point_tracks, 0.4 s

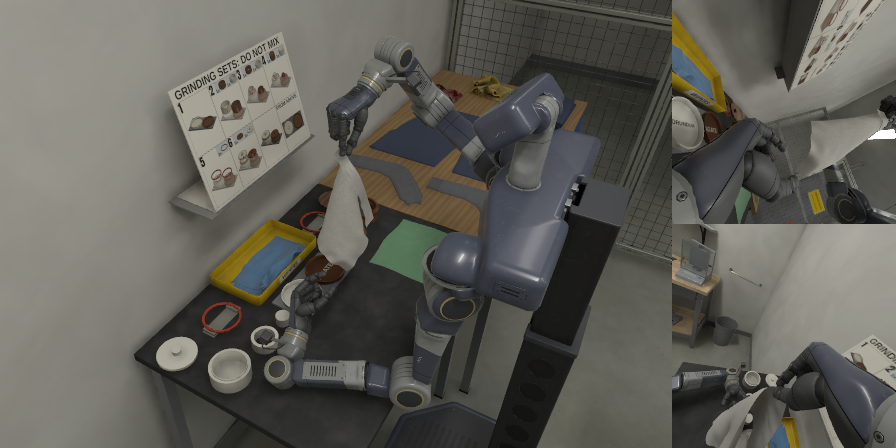R 19 -163 1227, -13 91 39, -79 14 -60, 0, tips 15 38 125, 17 53 126, 7 45 63, -10 43 56, -22 41 51. L -24 144 1367, 78 -63 -4, 43 57 -70, 25, tips 15 -19 124, 15 -74 126, 6 -44 74, -10 -40 66, -21 -39 59. Base. Camera 1170, 1 -78 -63
0: (351.8, 94.0, 1.180)
1: (347.4, 148.4, 1.233)
2: (340.3, 148.9, 1.221)
3: (0.015, 0.038, 0.125)
4: (0.017, 0.053, 0.126)
5: (0.007, 0.045, 0.063)
6: (-0.010, 0.043, 0.056)
7: (-0.022, 0.041, 0.051)
10: (287.4, 312.7, 1.372)
11: (329.1, 288.0, 1.352)
12: (321.5, 276.2, 1.383)
13: (0.015, -0.019, 0.124)
14: (0.015, -0.074, 0.126)
15: (0.006, -0.044, 0.074)
16: (-0.010, -0.040, 0.066)
17: (-0.021, -0.039, 0.059)
base: (0.000, 0.000, 0.000)

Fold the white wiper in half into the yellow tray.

0: (351.7, 93.9, 1.180)
1: (347.3, 148.4, 1.233)
2: (340.2, 148.9, 1.221)
3: (0.016, 0.053, 0.121)
4: (0.019, 0.039, 0.121)
7: (-0.021, 0.041, 0.051)
10: (294.3, 304.6, 1.381)
11: (335.4, 280.8, 1.352)
12: (328.6, 268.9, 1.384)
13: (0.015, -0.020, 0.124)
15: (0.007, -0.044, 0.074)
16: (-0.010, -0.040, 0.067)
17: (-0.022, -0.039, 0.060)
